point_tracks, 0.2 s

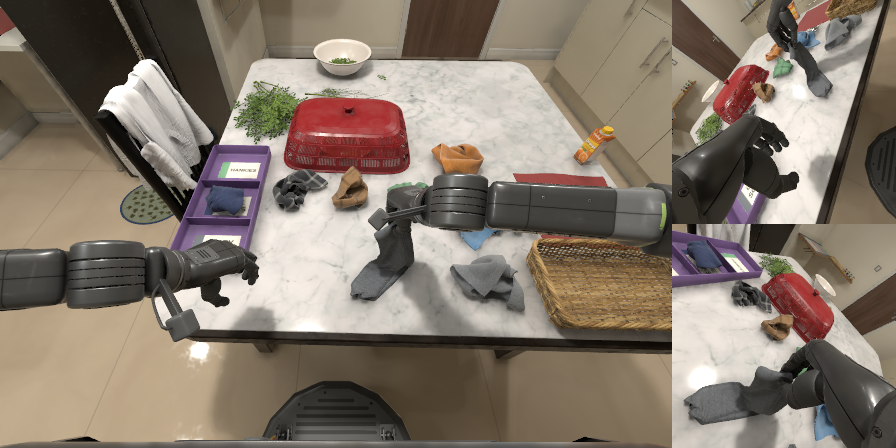R 123 11 606, 0 60 80, -24 -78 58, 0, tips 14 43 122, 18 59 126, 4 56 125, -12 51 122, -28 53 109. L -179 117 532, 0 60 80, -64 61 -46, 40, tips 15 -19 124, 21 -74 125, 4 -74 125, -13 -75 121, -28 -77 110. Base. Head 0 52. Camera 643, 0 -60 -80
0: (405.8, 187.9, 0.510)
1: (396.6, 232.3, 0.601)
2: (393.1, 224.7, 0.612)
3: (0.014, 0.043, 0.122)
4: (0.018, 0.059, 0.126)
5: (0.004, 0.056, 0.125)
6: (-0.012, 0.051, 0.122)
7: (-0.028, 0.053, 0.109)
10: (214.0, 253.2, 0.437)
11: (222.3, 300.0, 0.519)
12: (248.8, 276.1, 0.546)
13: (0.015, -0.019, 0.124)
14: (0.021, -0.074, 0.125)
15: (0.004, -0.074, 0.125)
16: (-0.013, -0.075, 0.121)
17: (-0.028, -0.077, 0.110)
base: (0.000, 0.000, 0.000)
head: (0.001, 0.906)

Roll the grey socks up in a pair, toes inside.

0: (404.5, 188.2, 0.531)
1: (395.3, 231.1, 0.621)
2: (392.1, 223.7, 0.633)
3: (0.019, 0.068, 0.110)
4: (0.019, 0.040, 0.118)
5: (0.004, 0.048, 0.121)
10: (213.8, 253.3, 0.437)
11: (222.3, 300.0, 0.519)
12: (248.6, 276.3, 0.546)
14: (0.021, -0.075, 0.125)
head: (-0.001, 0.904)
